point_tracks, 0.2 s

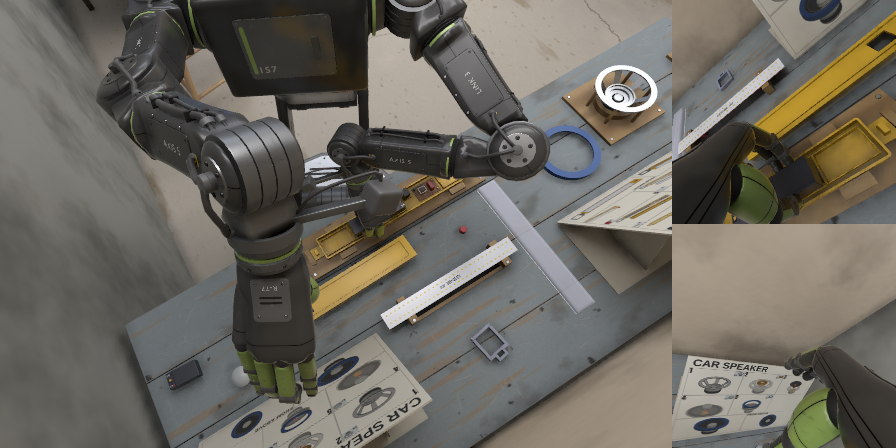R -33 122 482, 9 36 93, 0 93 -37, 96, tips 15 -12 123, 21 106 124, 4 106 125, -13 107 122, -28 104 102. L 63 -5 973, 0 24 97, -51 -83 21, 29, tips 15 -24 124, 24 -68 125, 6 -68 125, -10 -42 56, -22 -42 51. Base. Camera 951, -8 -37 -93
0: (284.5, 314.1, 0.371)
1: (306.6, 281.3, 0.503)
2: (304.3, 387.8, 0.461)
3: (0.015, -0.012, 0.123)
4: (0.021, 0.106, 0.124)
5: (0.004, 0.106, 0.125)
6: (-0.013, 0.107, 0.122)
7: (-0.028, 0.104, 0.102)
10: (366.9, 205.5, 0.856)
11: (357.1, 211.6, 0.978)
12: (368.6, 229.7, 0.968)
13: (0.015, -0.024, 0.124)
14: (0.024, -0.068, 0.125)
15: (0.006, -0.068, 0.125)
16: (-0.010, -0.042, 0.056)
17: (-0.022, -0.042, 0.051)
base: (0.000, 0.000, 0.000)

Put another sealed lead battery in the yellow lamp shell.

0: (284.6, 313.9, 0.371)
1: (306.6, 281.2, 0.503)
2: (304.4, 387.7, 0.461)
10: (366.6, 206.9, 0.856)
11: (358.7, 215.6, 0.976)
12: (366.7, 228.2, 0.969)
13: (0.018, -0.053, 0.115)
14: (0.022, -0.052, 0.120)
15: (0.006, -0.056, 0.120)
16: (-0.011, -0.042, 0.057)
